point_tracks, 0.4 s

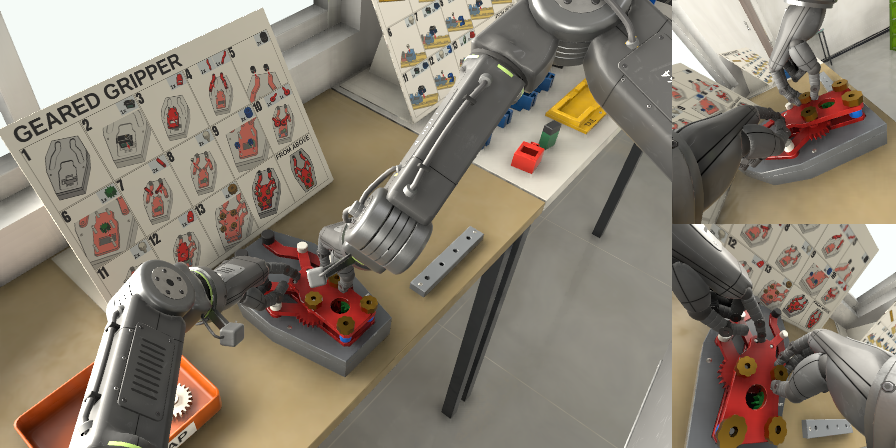R 3 72 799, -1 71 71, -39 -65 65, 13, tips 12 26 104, 20 53 105, 4 50 104, -8 36 48, -19 34 44. L -85 110 790, 32 59 74, -40 79 -46, 0, tips 28 -65 79, 24 -93 102, 5 -34 54, -8 -31 50, -19 -31 46. Base. Camera 701, 1 -69 -72
0: (338.1, 212.1, 0.714)
1: (342.2, 286.5, 0.788)
2: (332.6, 269.0, 0.809)
3: (0.012, 0.026, 0.104)
4: (0.020, 0.053, 0.105)
5: (0.004, 0.050, 0.104)
6: (-0.008, 0.036, 0.048)
7: (-0.019, 0.034, 0.044)
10: (229.0, 256.6, 0.701)
11: (266.5, 313.3, 0.786)
12: (273.4, 300.2, 0.795)
13: (0.028, -0.065, 0.079)
14: (0.024, -0.093, 0.102)
15: (0.005, -0.034, 0.054)
16: (-0.008, -0.031, 0.050)
17: (-0.019, -0.031, 0.046)
base: (0.000, 0.000, 0.000)

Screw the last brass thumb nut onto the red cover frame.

0: (337.0, 213.1, 0.712)
1: (335.4, 284.1, 0.791)
2: (336.5, 270.8, 0.806)
3: (0.013, 0.033, 0.102)
4: (0.019, 0.049, 0.104)
5: (0.005, 0.048, 0.104)
6: (-0.009, 0.035, 0.049)
7: (-0.018, 0.034, 0.044)
10: (230.3, 257.6, 0.705)
11: (266.8, 315.0, 0.789)
12: (273.7, 302.0, 0.798)
13: (0.028, -0.066, 0.080)
14: (0.024, -0.092, 0.102)
17: (-0.018, -0.031, 0.046)
